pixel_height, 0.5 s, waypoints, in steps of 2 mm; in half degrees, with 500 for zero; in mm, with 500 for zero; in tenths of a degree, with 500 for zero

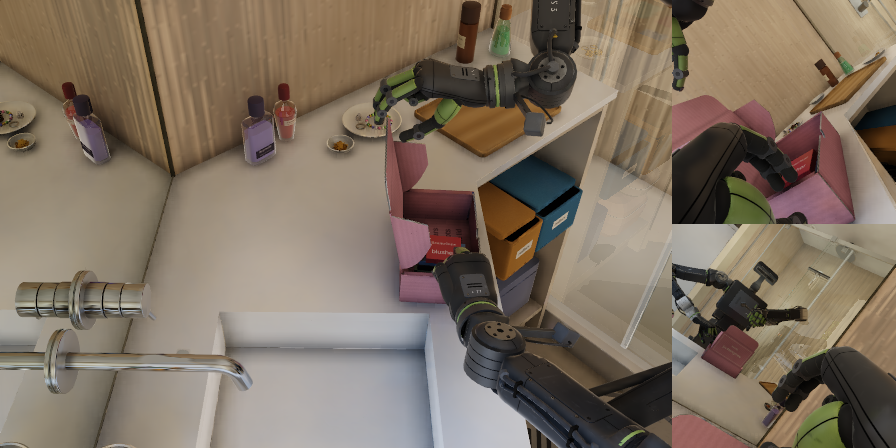R 84 590 847, -67 74 5, -74 -67 6, 36, tips 15 21 124, 24 72 125, 6 72 126, -10 40 66, -22 39 59. L 192 798 721, -4 81 59, 6 59 -81, 26, tips 15 -26 124, 24 -68 125, 6 -68 125, -10 -40 66, -21 -39 60. Base. Camera 1715, 0 68 73, 100 0 0

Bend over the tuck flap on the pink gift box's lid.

R394123562500500500501t500500500i500499500m500500499r500500500l500500500 L462287455t500500500i500500500m500499499r499500500l501500500 B500500500
